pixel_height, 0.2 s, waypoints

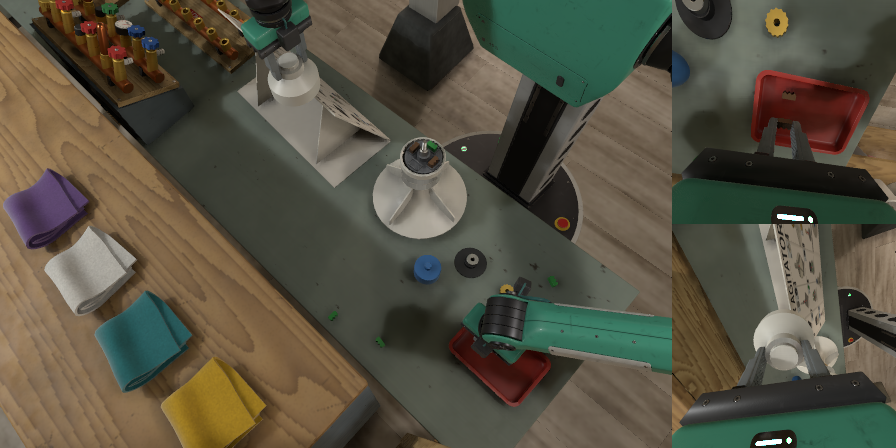R -169 713 634, 1 100 0, 78 -1 63, 51. L 188 1016 160, 1 100 1, 71 0 -70, 21. Camera 1076, -10 92 39, 99 11 0

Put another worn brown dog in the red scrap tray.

R288063363500500500490 L483342044500500500479
